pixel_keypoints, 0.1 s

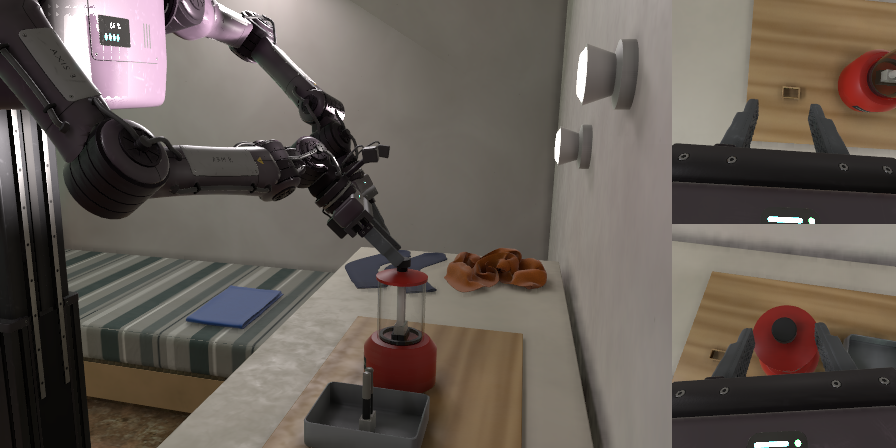R 96 46 1035, 70 70 13, -3 22 -98, 63. L 87 23 1240, 48 88 5, -29 21 -93, 52. Camera 1285, 0 -98 -22

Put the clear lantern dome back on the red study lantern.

R492436493542505494544522493 L514436500538522500546510500
